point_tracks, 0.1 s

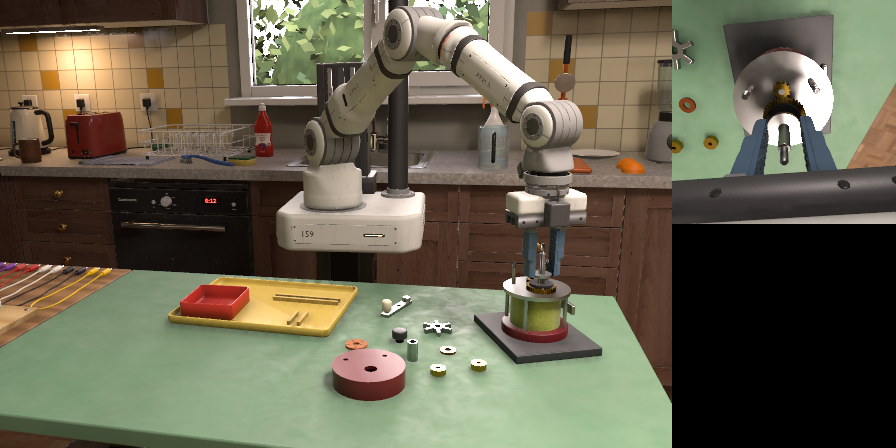R 323 69 994, 2 97 24, 99 -6 16, 30. Base. Camera 438, -2 -97 -24
0: (545.6, 192.2, 0.965)
1: (526.1, 268.4, 0.990)
2: (555.6, 266.1, 0.998)
base: (0.000, 0.000, 0.000)

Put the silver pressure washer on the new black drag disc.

0: (545.1, 199.5, 0.967)
1: (534.2, 274.6, 0.995)
2: (546.8, 273.6, 0.998)
